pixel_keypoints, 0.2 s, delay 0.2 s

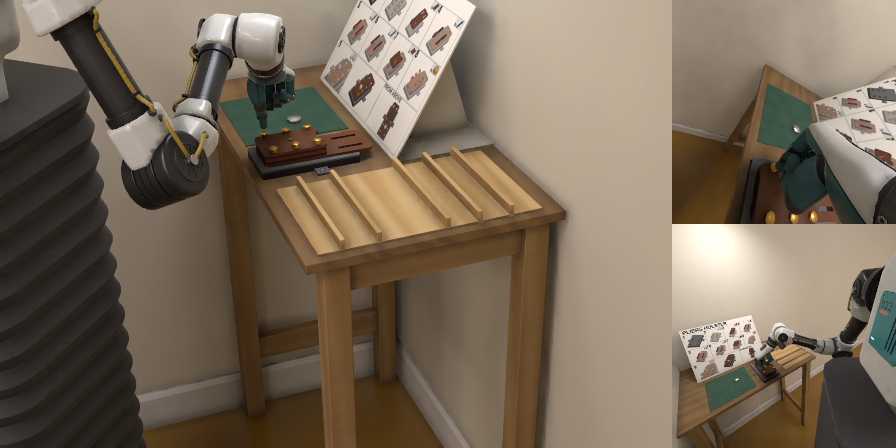R -126 -179 1903, 3 87 50, 2 -50 87, 0, tips 21 44 80, 17 49 125, 6 44 74, -10 40 66, -22 39 60. Base. Camera 851, -4 -87 -50

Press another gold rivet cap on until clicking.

R423265505428363504429356504t500500500i500499500m500500500r500500500l500500500 B500500500
